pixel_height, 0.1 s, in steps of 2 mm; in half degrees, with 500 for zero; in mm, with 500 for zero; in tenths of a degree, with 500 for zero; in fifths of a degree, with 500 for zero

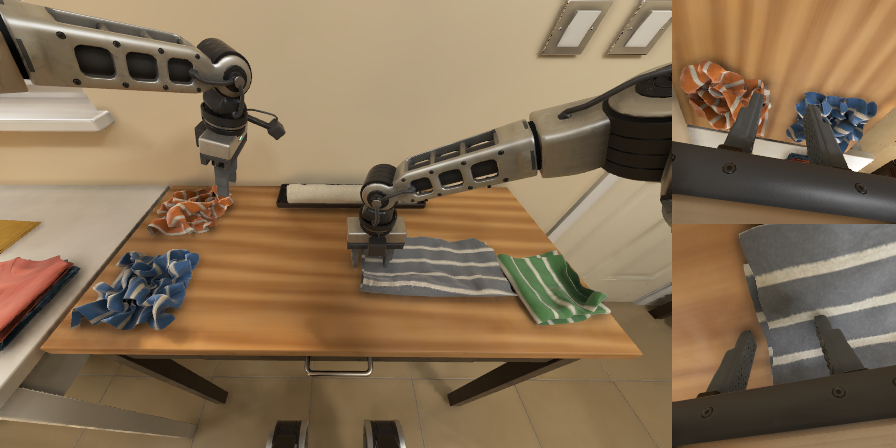R 79 446 316, 2 100 0, 100 -2 -1, 58. L -224 289 399, -29 96 -1, 0 -1 -100, 40. Base. Head 0 46. Camera 1260, 0 72 70, 100 0 0

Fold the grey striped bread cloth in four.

R370260407500500500500 L226182485
